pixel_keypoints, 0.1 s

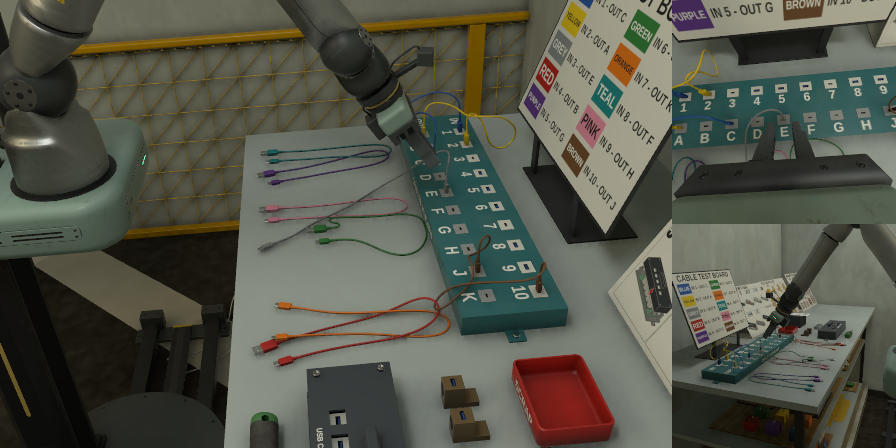R 148 -110 1145, 60 65 47, 7 54 -84, 23. Camera 656, -5 -83 -55

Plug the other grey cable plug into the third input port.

R549297491585376493590394493
